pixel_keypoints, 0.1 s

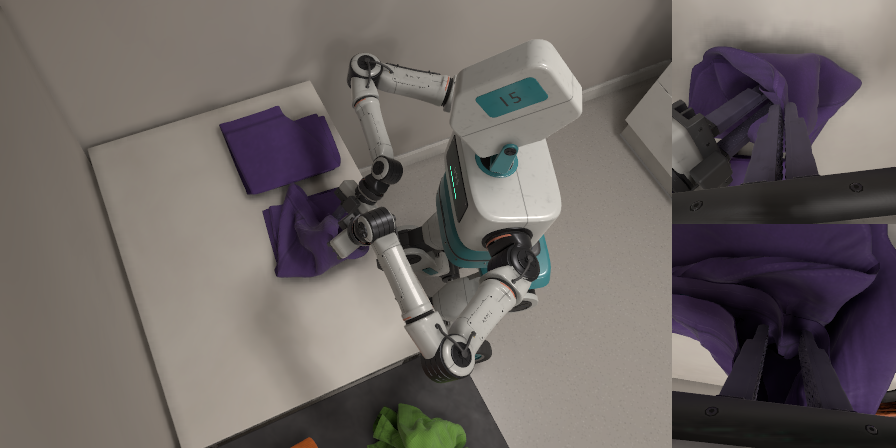R -23 45 1553, -58 68 45, 60 73 -33, 34. L 3 45 1438, -31 17 94, -74 58 -35, 4. Base. Camera 2243, 6 -46 -89

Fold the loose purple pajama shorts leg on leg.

R518476499485512499497534499 L517515500498529501503523499 B500500500
